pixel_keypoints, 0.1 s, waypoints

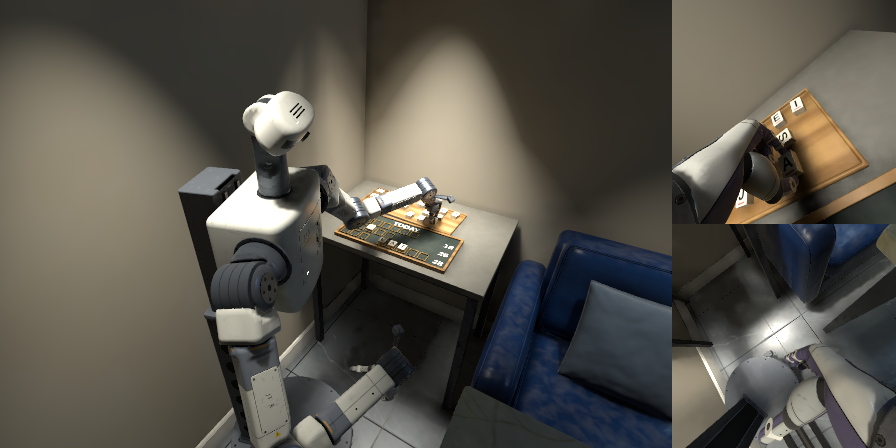R 94 440 1064, -64 30 71, 73 53 43, 96, tips 15 -12 123, 21 106 124, 4 106 125, -13 107 122, -28 104 102. L 431 -24 1631, 3 83 56, -56 48 -67, 18, tips 15 -23 124, 15 -69 125, 7 -44 71, -10 -40 63, -21 -39 58. Base. Camera 1672, -2 -84 -54

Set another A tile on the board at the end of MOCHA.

R563724499517715499545736499 L589449479585488483587484477t501487497i502514497m500500496r500500497l501500497 B500500499
